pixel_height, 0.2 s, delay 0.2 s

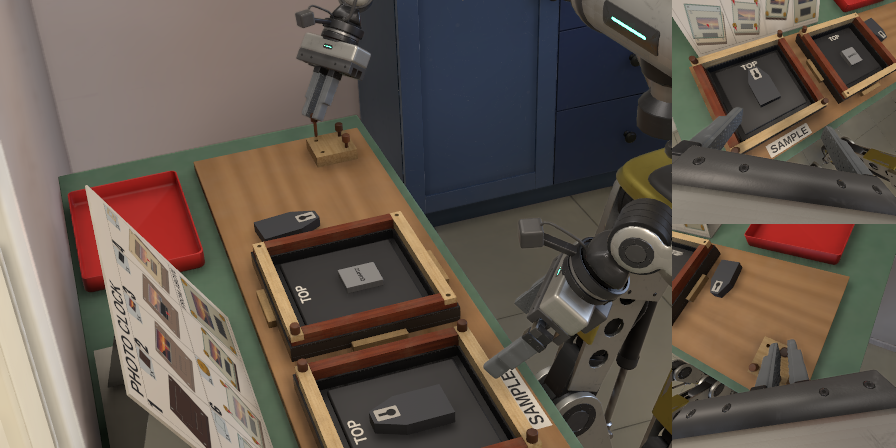R -103 863 1654, -40 78 -49, -78 -1 63, 12. L 137 812 986, -59 77 26, 41 0 91, 110. Base. Camera 955, -4 55 83, 100 8 0

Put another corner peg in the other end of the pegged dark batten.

R320102130500486499488 B500500500
